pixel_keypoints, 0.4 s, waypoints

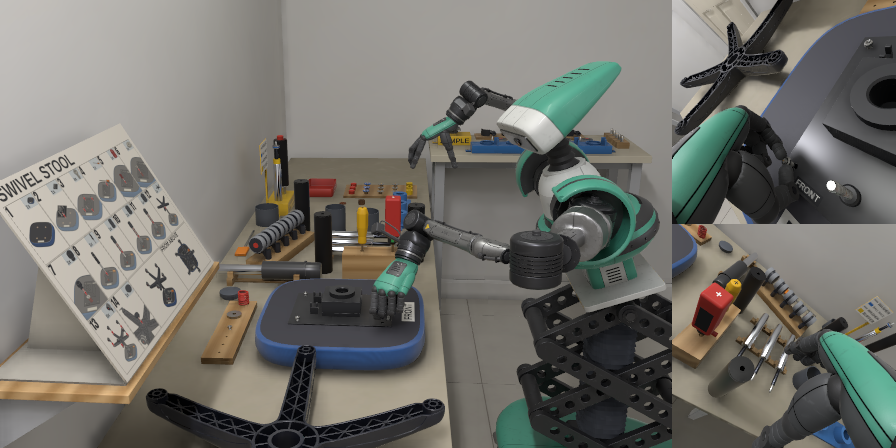R 277 -170 2019, 2 95 32, -99 -1 10, 96, tips 15 -12 123, 21 106 124, 4 106 125, -13 107 122, -28 104 102. L 106 209 1565, -5 95 31, 59 -22 78, 1, tips 18 -34 106, 19 -56 107, 6 -44 69, -10 -41 62, -21 -40 56. Base. Camera 777, -2 -95 -32

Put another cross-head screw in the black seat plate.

R597347500 L550570501548643500545646503t499499499i500501500m500500500r500500500l500500500 B501500500
